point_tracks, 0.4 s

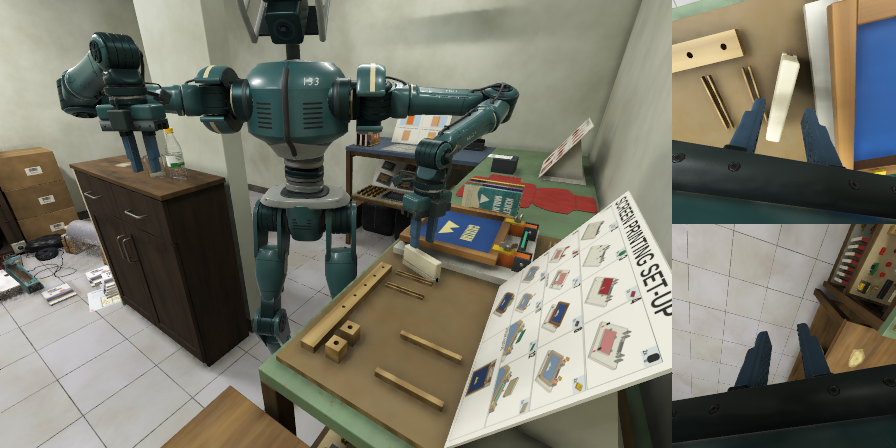R -398 -121 648, 1 91 41, 100 2 -8, 29. L 210 39 750, 1 90 43, 87 -22 45, 40. Base. Camera 450, -1 -91 -42
0: (129.2, 103.9, 0.599)
1: (134.3, 165.0, 0.650)
2: (156.5, 165.2, 0.646)
10: (427.1, 192.1, 0.699)
11: (430.4, 236.0, 0.764)
12: (412.2, 242.0, 0.737)
base: (0.000, 0.000, 0.000)

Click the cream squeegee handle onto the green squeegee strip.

0: (129.2, 103.8, 0.599)
1: (134.3, 165.0, 0.650)
2: (156.5, 165.2, 0.646)
10: (427.4, 208.3, 0.709)
11: (430.4, 250.6, 0.772)
12: (412.5, 256.9, 0.745)
